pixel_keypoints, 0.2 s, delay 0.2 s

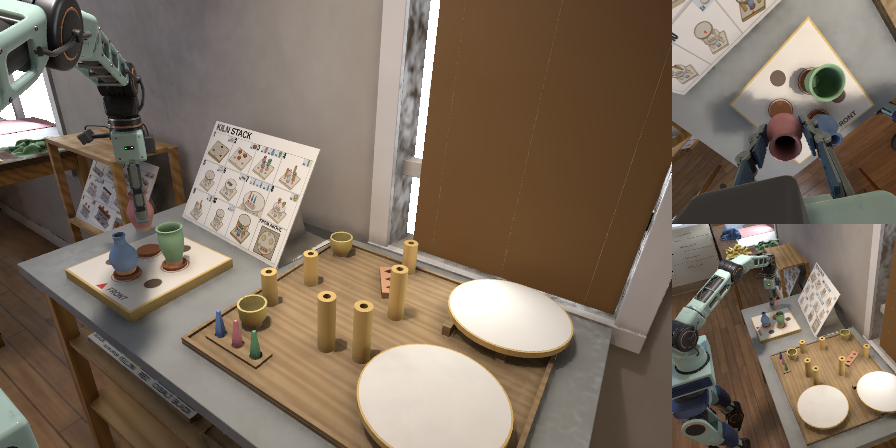R -445 -35 965, -2 91 41, 42 38 -82, 53. Base. Camera 539, 2 -90 -44

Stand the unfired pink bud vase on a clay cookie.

R298422521307488517308504525 B500500500
